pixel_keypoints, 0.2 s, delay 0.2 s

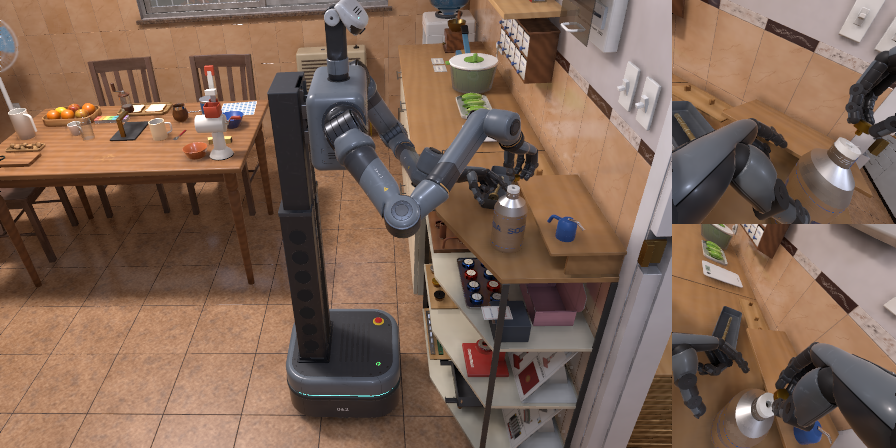R 516 -142 1556, 7 83 56, 80 -38 47, 13, tips 17 34 123, 25 62 124, 6 63 124, -14 59 121. L 486 -90 1677, 47 80 -36, -86 33 -40, 58, tips 17 4 124, 28 -96 125, 6 -44 74, -13 -40 66. Base. Camera 1036, -6 -83 -56

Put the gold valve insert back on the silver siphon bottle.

R681370501674428503678425499t504525490i499484494m500492497r500500500 L633411500646460501663451499t500500500i501500500m500500500r500500500 B500500500
